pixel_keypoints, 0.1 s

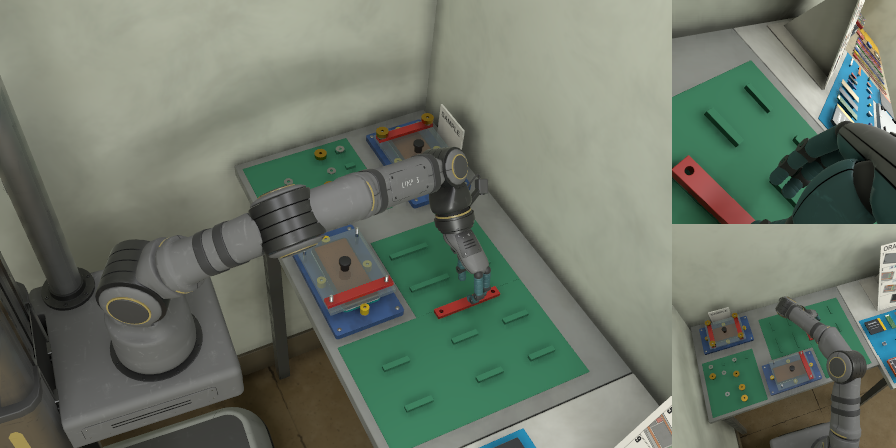R 226 104 1330, 0 67 75, 41 68 -61, 30, tips 12 18 105, 18 61 106, 3 60 106. Base. Camera 1923, 0 -66 -75

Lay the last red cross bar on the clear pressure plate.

R641526507624579506639610506t500500500i500500500m500500500
